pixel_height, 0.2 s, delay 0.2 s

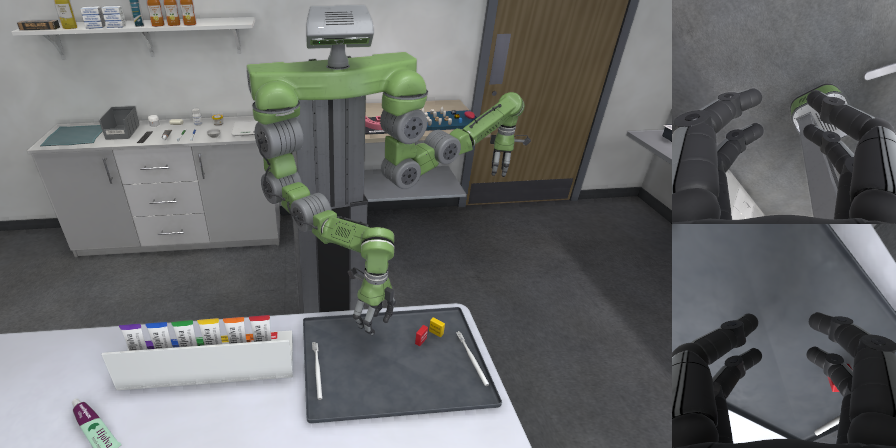R 90 922 924, -1 100 -3, 66 3 75, 45, tips 19 -30 147, 18 30 147, -18 30 147, -18 -31 146. L 613 818 1620, 0 100 0, -26 0 -96, 40, tips 18 28 147, 18 -28 147, -18 -28 146, -18 28 147. Base. Camera 1005, -1 55 84, 100 1 0

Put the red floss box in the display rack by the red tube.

R412316090503493499499i500500500m500500500r500500500 L498168187500500500501t500500500i500500500m500500500r500500500 B500500500
